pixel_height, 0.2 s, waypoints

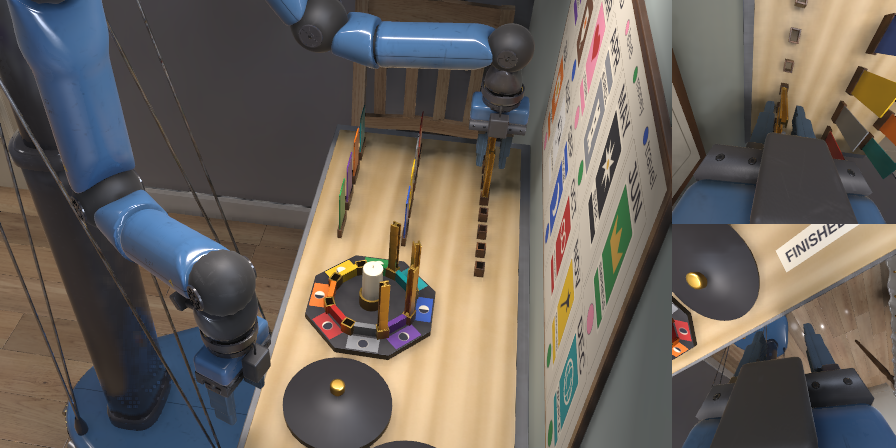R -131 874 586, 0 100 0, -50 0 -87, 54. L 274 870 1082, 0 100 0, -98 0 18, 28. Base. Camera 989, 0 69 72, 100 0 0

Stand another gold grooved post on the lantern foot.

R239395115 L489167096500500500500 B500500500
